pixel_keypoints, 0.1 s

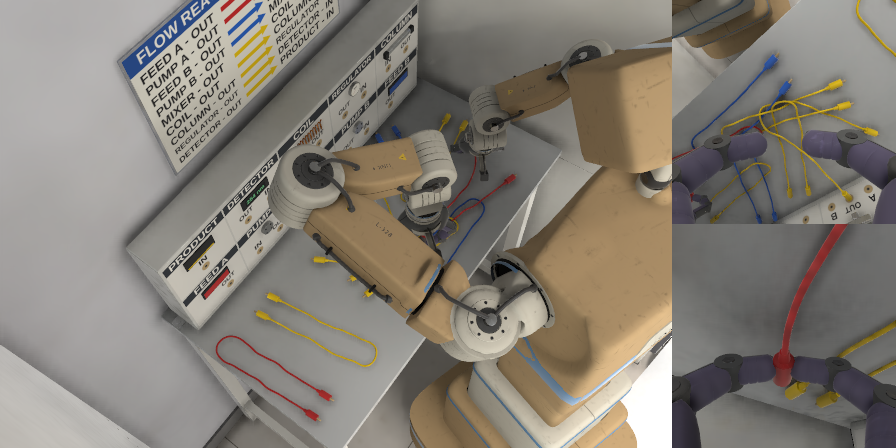R 328 -175 1649, 8 5 100, -100 4 8, 7, tips 0 -13 129, 0 11 130. L 158 42 1300, 7 44 89, -96 27 -6, 22, tips 0 20 130, 0 -19 130. Base. Camera 1390, -9 -50 -86

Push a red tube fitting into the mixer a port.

R646380486637392488629395486t500509495i500485491 L585489500571538500595527500i500500500 B500500500
